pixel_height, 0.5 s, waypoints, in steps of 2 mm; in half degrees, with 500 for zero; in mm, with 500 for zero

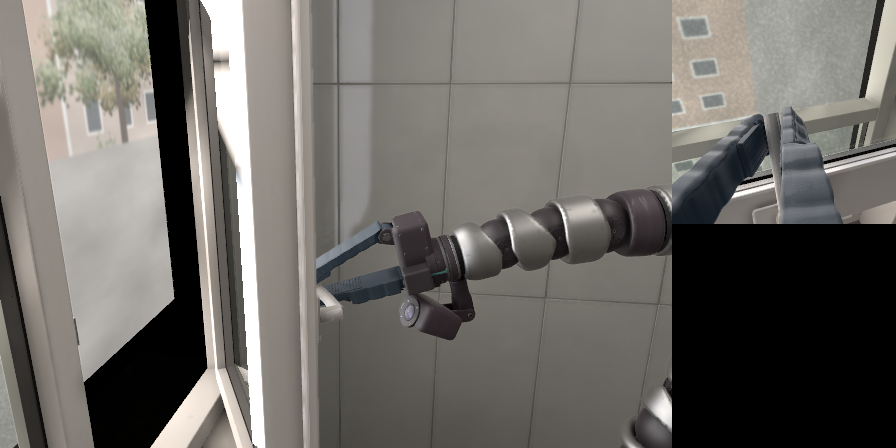R -43 300 673, -96 26 -2, 26 96 9, 13. Camera 1622, 0 28 96, 100 1 0

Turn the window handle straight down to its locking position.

R307308652482502492487
